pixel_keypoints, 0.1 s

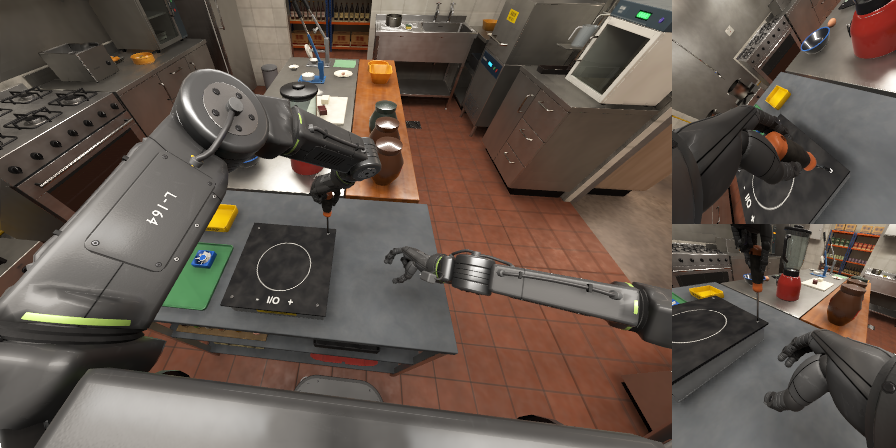R 151 124 600, -52 59 62, -15 -78 61, 44, tips 12 11 104, 20 67 105, 5 68 105, -8 34 55, -18 33 50. L -28 -67 651, 0 62 79, 94 27 -22, 26, tips 13 -18 104, 21 -56 105, 5 -57 105, -9 -36 47, -18 -35 43. Base. Head 6 51. Camera 720, 0 -62 -78

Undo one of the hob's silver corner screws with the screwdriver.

R589532500560586496552550504t500500500i500500500m500500500r500500500l500500500 L489413497495465500485461495t503479494i498511497m500509497r500501500l500500500 B500500500
